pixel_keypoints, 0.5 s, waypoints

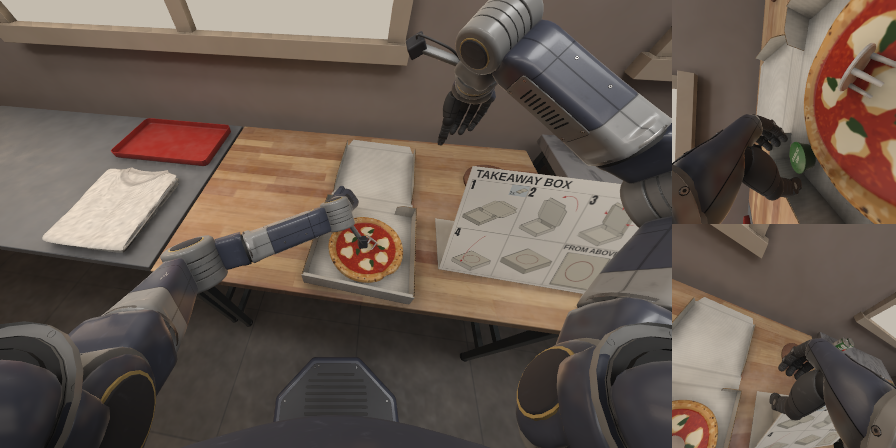R 240 -200 519, 0 58 81, 51 -70 50, 36, tips 15 22 124, 21 72 126, 4 72 125, -13 73 121, -28 75 109. L 2 -43 771, -42 17 89, -67 60 -43, 58, tips 15 -10 124, 21 -83 125, 4 -84 126, -13 -84 122, -28 -86 110. Base. Head 0 54. Camera 648, 0 -59 -81

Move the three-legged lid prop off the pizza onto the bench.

R633273500604374497611353503t500500500i500500500m500500500r500500500l500500500 L515444415495485433515460433t500500500i500500500m500500500r500500500l500500500
